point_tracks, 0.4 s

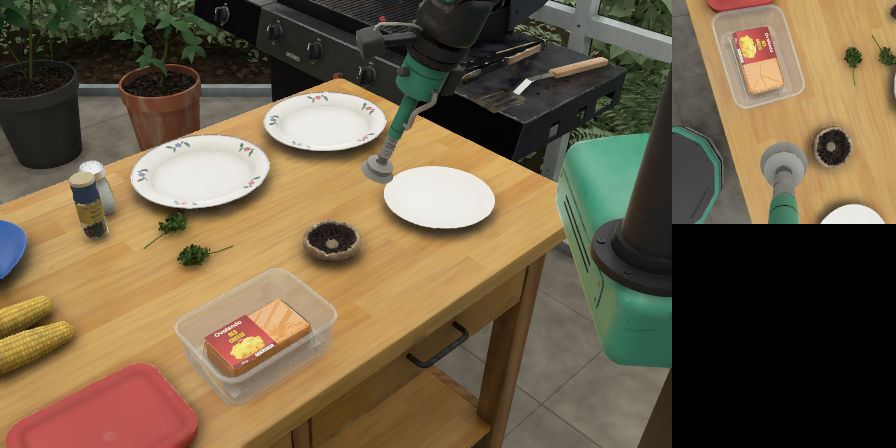R 53 -67 890, -32 70 64, -46 -70 55, 40. Camera 733, 0 -80 -60
0: (412.1, 94.2, 0.814)
1: (387.6, 186.6, 0.874)
2: (364.6, 155.8, 0.907)

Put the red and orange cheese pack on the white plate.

0: (348.4, 116.7, 0.791)
1: (317.9, 204.9, 0.856)
2: (299.1, 169.3, 0.885)
